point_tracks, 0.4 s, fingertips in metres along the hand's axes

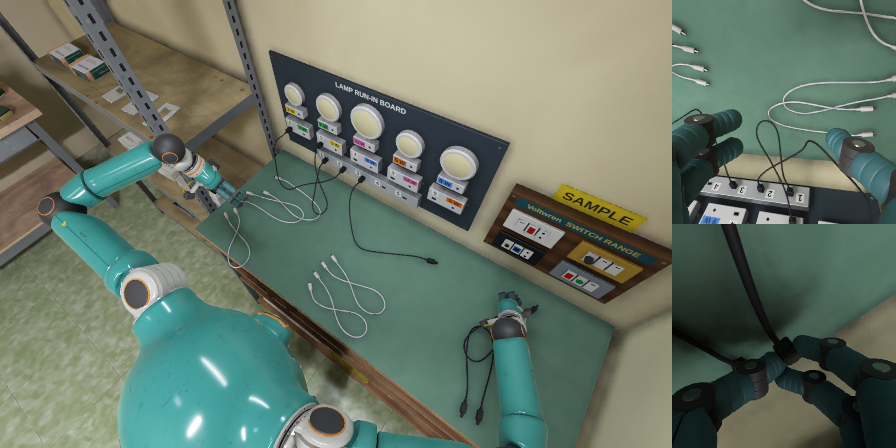R 521 234 984, 52 -8 85, -40 -90 16, 0, tips 0 -8 143, 12 14 146, -12 0 142. L -299 -86 1000, 43 40 81, -65 -49 58, 60, tips 0 39 146, 12 -38 146, -12 -38 147. Base. Camera 1024, -7 -55 -83
0: (511.0, 316.5, 0.882)
1: (515.7, 306.6, 0.983)
2: (512.4, 300.1, 0.986)
3 thumb: (0.000, -0.008, 0.143)
4 index: (0.012, 0.014, 0.146)
5 middle: (-0.012, 0.000, 0.142)
10: (203.7, 172.7, 0.903)
11: (227.6, 188.1, 1.023)
12: (240.4, 200.0, 0.976)
13 thumb: (0.000, 0.039, 0.146)
14 index: (0.012, -0.038, 0.146)
15 middle: (-0.012, -0.038, 0.147)
base: (0.000, 0.000, 0.000)

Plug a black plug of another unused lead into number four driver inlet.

0: (527.1, 317.0, 0.827)
1: (515.4, 303.5, 0.942)
2: (511.9, 297.2, 0.942)
3 thumb: (0.000, 0.007, 0.135)
4 index: (0.012, -0.006, 0.138)
5 middle: (-0.012, -0.003, 0.139)
10: (203.6, 172.7, 0.902)
11: (227.4, 188.0, 1.023)
12: (240.4, 200.0, 0.976)
13 thumb: (0.000, 0.040, 0.146)
